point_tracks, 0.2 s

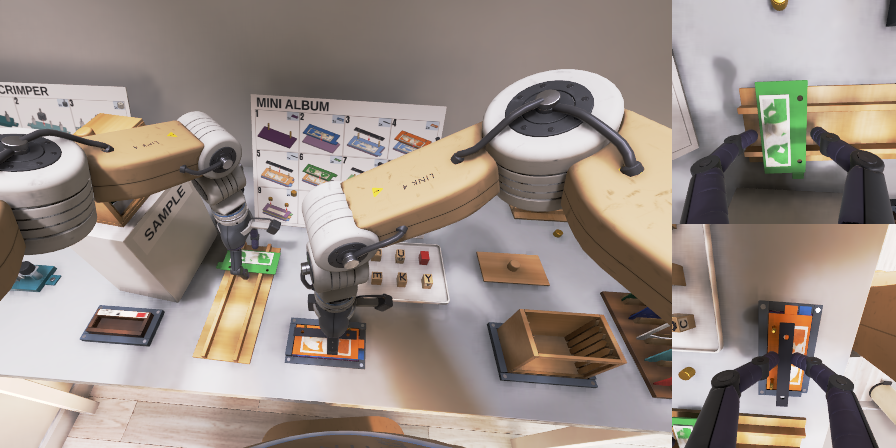R -5 197 565, -3 64 77, -4 77 -64, 12, tips 0 -13 146, 0 15 147. L -190 76 681, 0 63 77, -10 77 -63, 61, tips 0 39 146, 0 -39 147. Base. Camera 609, 0 -63 -77
0: (333.7, 302.0, 0.472)
1: (332.6, 322.6, 0.575)
2: (331.8, 339.8, 0.555)
3: (0.000, -0.013, 0.146)
4: (0.000, 0.015, 0.147)
10: (235.1, 223.0, 0.588)
11: (243.7, 273.6, 0.655)
12: (253.8, 242.5, 0.706)
13: (0.000, 0.039, 0.146)
14: (0.000, -0.039, 0.147)
base: (0.000, 0.000, 0.000)

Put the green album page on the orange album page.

0: (333.7, 302.0, 0.472)
1: (332.5, 325.7, 0.571)
2: (332.0, 336.5, 0.558)
3: (0.000, -0.008, 0.144)
4: (0.000, 0.006, 0.144)
10: (235.6, 224.5, 0.592)
11: (244.1, 274.7, 0.659)
12: (254.1, 243.5, 0.710)
